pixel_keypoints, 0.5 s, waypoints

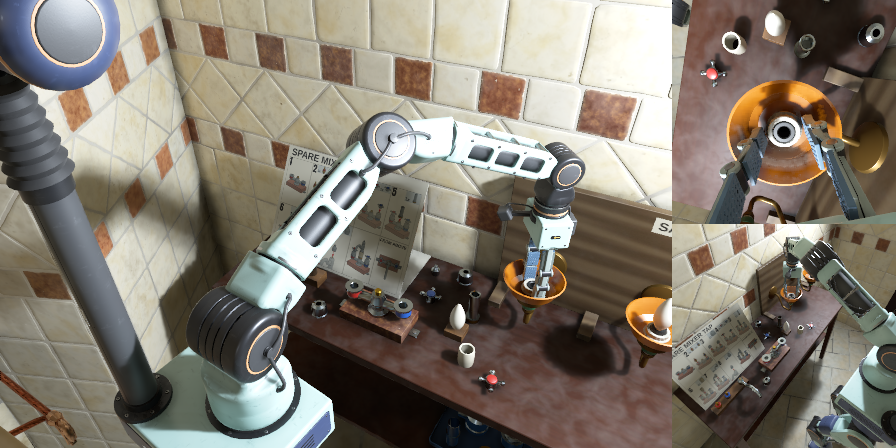R 419 119 1141, 6 80 60, -2 -60 80, 50. Camera 991, -6 -79 -61

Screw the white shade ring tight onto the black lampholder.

R706516500699595506692570494
